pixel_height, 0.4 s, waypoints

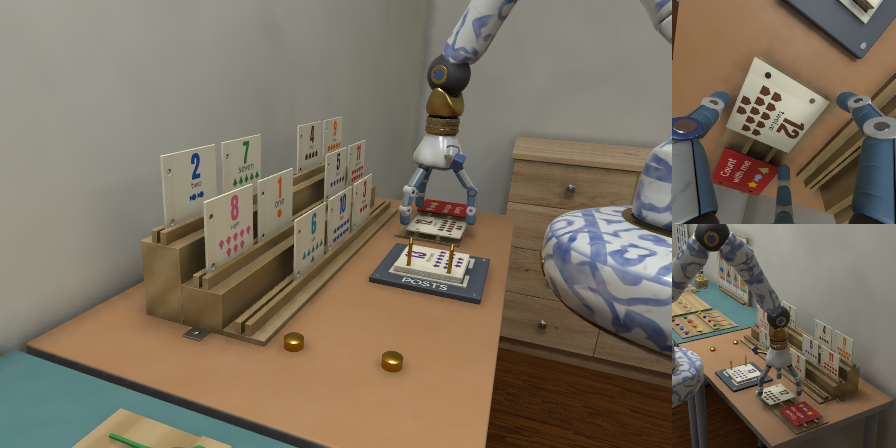R 196 257 876, -1 100 1, -93 -1 37, 129, tips 0 -73 147, 62 36 147, -63 36 147. Base. Camera 301, 1 31 95, 100 -5 0

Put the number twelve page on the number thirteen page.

R431221024499500500492t500507500i495497500m503498500 B500500500
